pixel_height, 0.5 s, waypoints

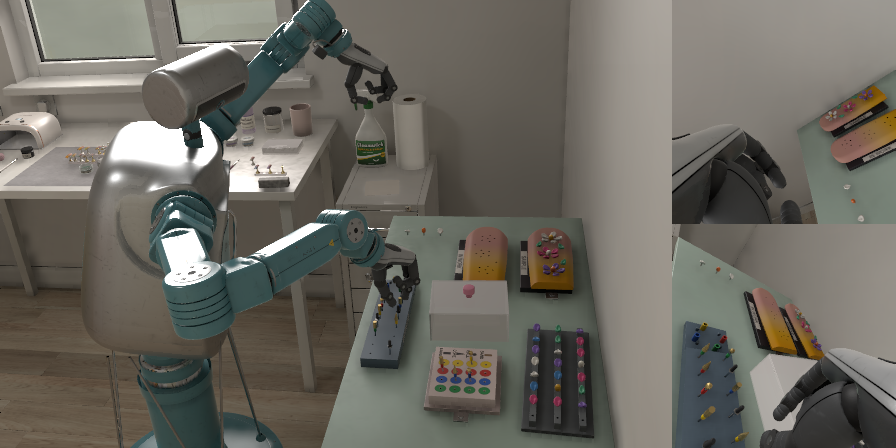R 44 786 1235, 5 100 3, 84 -6 54, 5, tips 15 33 124, 16 61 125, 6 44 74. L 29 543 1622, 0 100 0, -100 0 -10, 8, tips 18 -31 106, 18 -63 108, 6 -43 74. Base. Camera 879, -4 45 89, 100 9 0

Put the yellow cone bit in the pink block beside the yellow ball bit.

R394294094500500500501t500499500i500500500m500500499 L371104337500500500501i501500500m500500500 B500500500
